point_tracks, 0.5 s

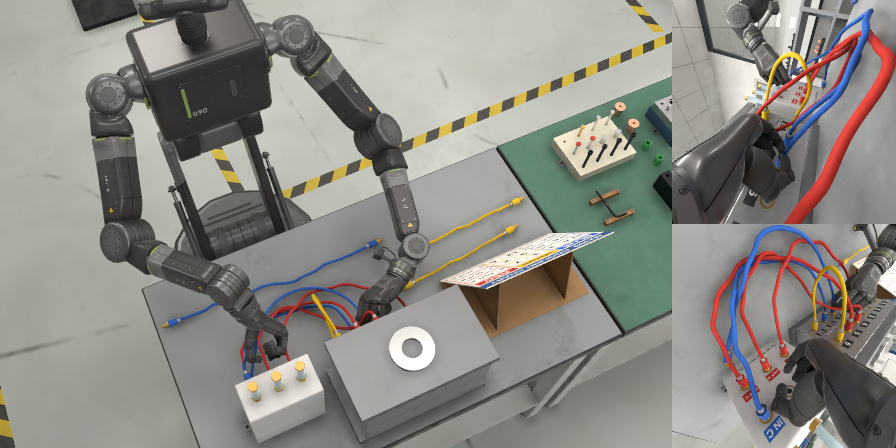R -158 313 1676, -2 99 15, 79 -7 61, 8, tips 18 30 106, 18 63 108, 7 43 74, -10 40 66, -22 39 60. L 86 255 1787, -8 99 11, 75 -1 66, 0, tips 18 -36 106, 19 -54 107, 7 -43 74, -10 -40 66, -21 -39 60. Base. Camera 1745, -1 -49 -87
0: (265.1, 310.7, 1.659)
1: (259.2, 363.9, 1.668)
2: (269.7, 361.6, 1.685)
3: (0.018, 0.030, 0.106)
4: (0.018, 0.063, 0.108)
5: (0.007, 0.043, 0.074)
6: (-0.010, 0.040, 0.066)
7: (-0.022, 0.039, 0.060)
10: (375.2, 280.4, 1.773)
11: (373.8, 329.2, 1.793)
12: (367.8, 330.1, 1.780)
13: (0.018, -0.036, 0.106)
14: (0.019, -0.054, 0.107)
15: (0.007, -0.043, 0.074)
16: (-0.010, -0.040, 0.066)
17: (-0.021, -0.039, 0.060)
base: (0.000, 0.000, 0.000)

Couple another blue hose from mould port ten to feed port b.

0: (265.2, 310.7, 1.659)
1: (259.3, 363.8, 1.668)
2: (269.8, 361.5, 1.685)
3: (0.018, 0.031, 0.106)
4: (0.018, 0.063, 0.107)
5: (0.007, 0.043, 0.075)
7: (-0.021, 0.039, 0.059)
10: (378.6, 285.5, 1.764)
11: (377.8, 334.5, 1.784)
12: (371.6, 335.6, 1.771)
13: (0.019, -0.046, 0.102)
14: (0.021, -0.044, 0.102)
15: (0.007, -0.043, 0.070)
16: (-0.010, -0.040, 0.061)
17: (-0.020, -0.039, 0.056)
